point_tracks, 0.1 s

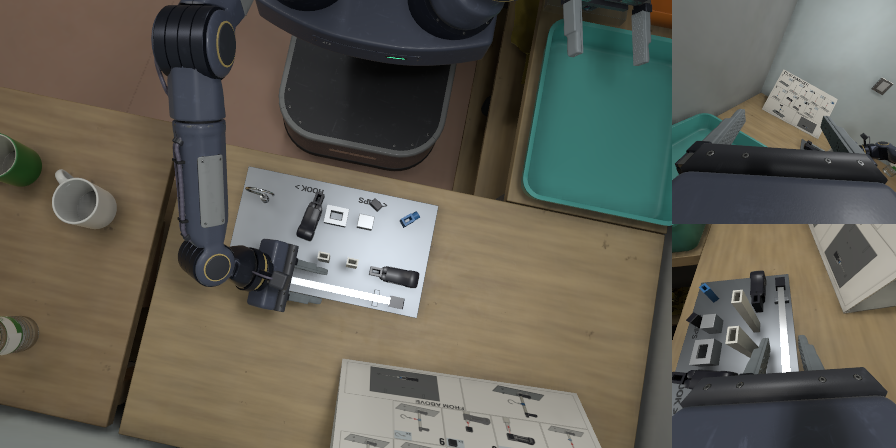R -35 107 1050, 72 24 65, -21 97 -12, 41. L 385 -243 847, 1 100 -5, -93 -1 -36, 110. Base. Camera 1104, 0 -12 -99
0: (260.2, 271.3, 0.972)
1: (318.9, 267.2, 1.054)
2: (311.4, 301.2, 1.046)
10: (604.8, -32.6, 0.854)
11: (571.5, 45.1, 0.824)
12: (642.4, 55.4, 0.871)
base: (0.000, 0.000, 0.000)

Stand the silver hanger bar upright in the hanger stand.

0: (265.9, 272.6, 0.992)
1: (323.1, 268.7, 1.074)
2: (315.8, 302.1, 1.066)
10: (604.8, -32.5, 0.854)
11: (571.5, 45.2, 0.824)
12: (642.4, 55.6, 0.871)
